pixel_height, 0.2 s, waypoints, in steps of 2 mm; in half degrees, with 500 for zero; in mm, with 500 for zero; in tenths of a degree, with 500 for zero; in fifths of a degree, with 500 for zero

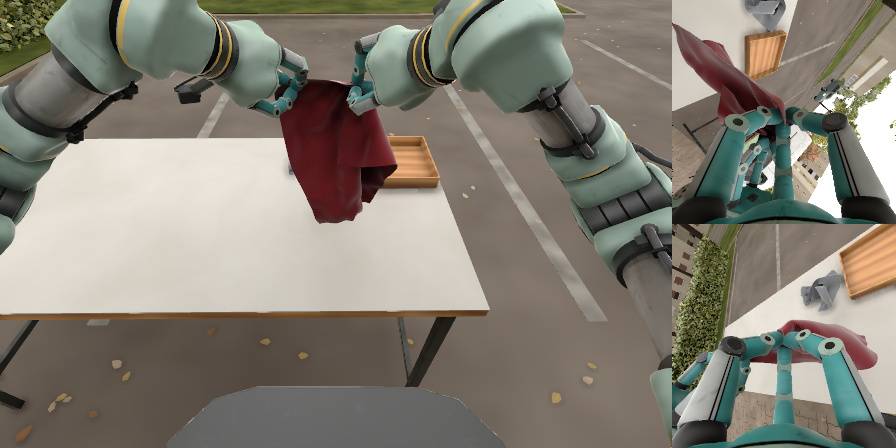R 37 190 482, -42 49 77, 37 86 -35, 2, tips 0 -9 144, 6 4 144, -8 5 145. L -68 190 480, 39 53 75, -69 -38 62, 0, tips 0 10 145, 6 -5 144, -5 -4 144. Base. Head 0 45. Camera 1398, 0 71 70, 100 0 0

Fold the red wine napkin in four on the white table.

R369085604500500500498t500509495i489494493m514491491 L299086604500500500499t500493496i491506494m508506493 B500500500 E500500
